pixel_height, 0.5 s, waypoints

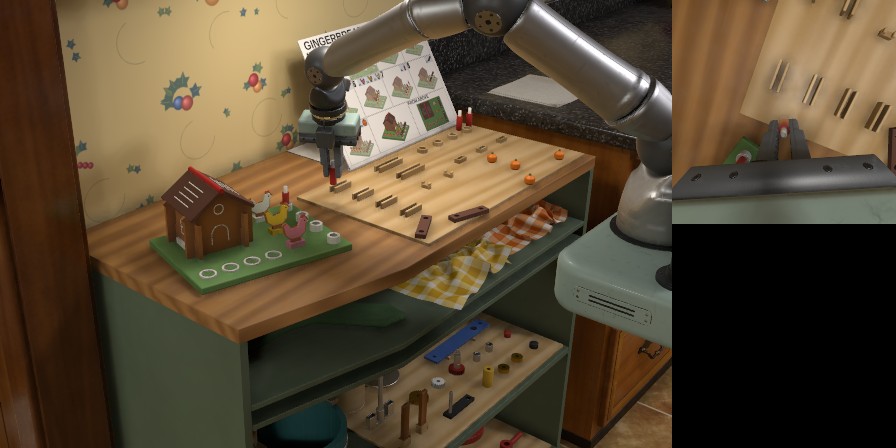R -10 669 1668, 6 98 20, 97 0 -24, 13. Base. Camera 748, 0 43 90, 100 1 0

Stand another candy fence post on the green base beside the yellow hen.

R302191069500495500495 B500500500
